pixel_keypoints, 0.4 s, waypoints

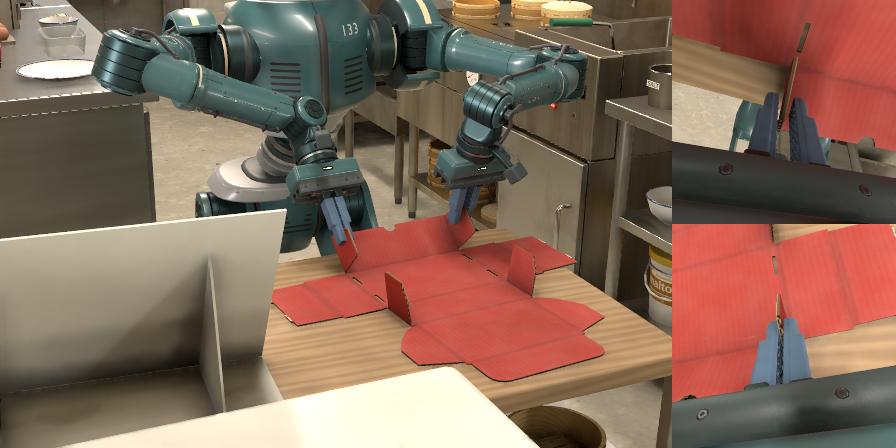R 12 19 1659, 31 90 -30, -89 17 -42, 2. L 203 -15 1748, -14 80 58, -89 16 -44, 12. Base. Camera 680, 0 -93 -36

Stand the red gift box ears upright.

R486412494513516497504519498 L640382495613477494634471496 B500500500
